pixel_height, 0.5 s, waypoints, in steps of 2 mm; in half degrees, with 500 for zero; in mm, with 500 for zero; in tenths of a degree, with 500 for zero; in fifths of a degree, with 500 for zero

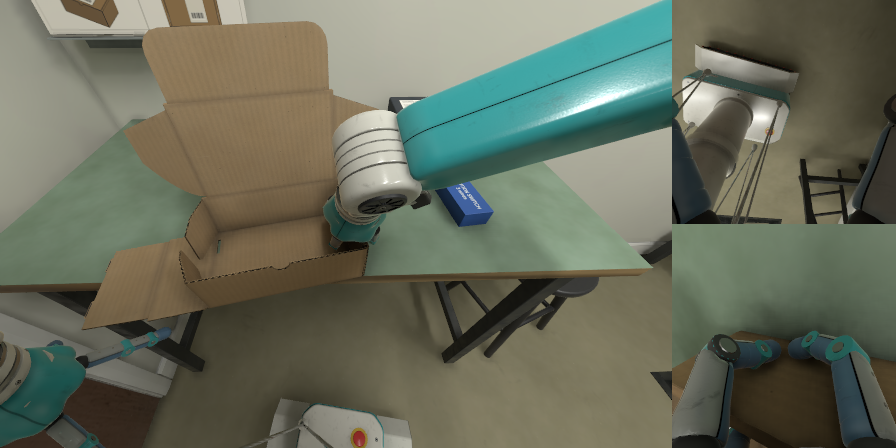R 21 315 276, -6 89 45, -58 34 -74, 11, tips 0 -13 120, 14 0 120, 0 12 119, -13 0 120. L -309 385 39, -1 100 -1, -79 0 61, 126, tips 0 102 102, 104 0 100, 0 -103 101, -102 0 102. Base. Head 8 48. Camera 1142, 0 74 67, 100 0 0

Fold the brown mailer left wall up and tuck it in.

R348234406504500500489t500512492i478500485m500481487r520500486 L095377389500492500500t500502497i502500498m500498498r496500495 B500500500 E500500
